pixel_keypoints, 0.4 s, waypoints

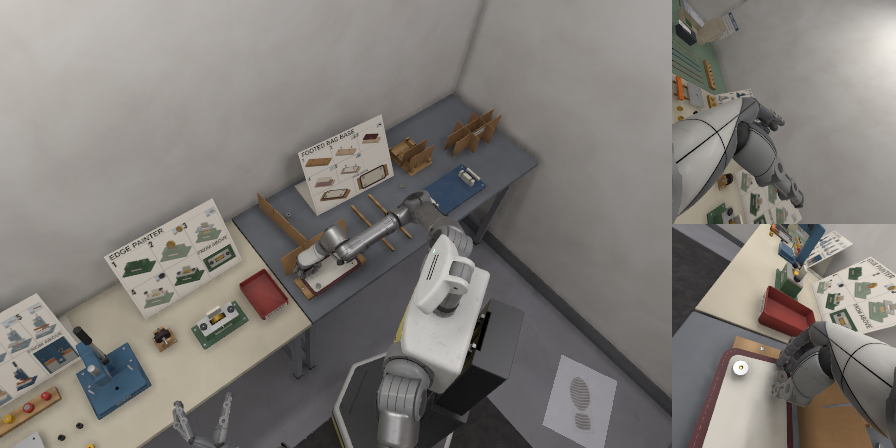R -108 193 1888, -4 53 85, -95 24 -19, 24, tips 15 30 134, 25 70 135, 6 71 135, -11 46 64. L -326 439 1187, -18 -91 37, 98 -14 12, 104, tips 9 10 133, 25 -112 135, 7 -113 135, -11 -113 131. Base. Camera 1735, 4 -54 -84

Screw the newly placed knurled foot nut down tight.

R471549501474564504469578497t500500500i500500500m501500500r500498507 L372842500393756500342771500 B500500500
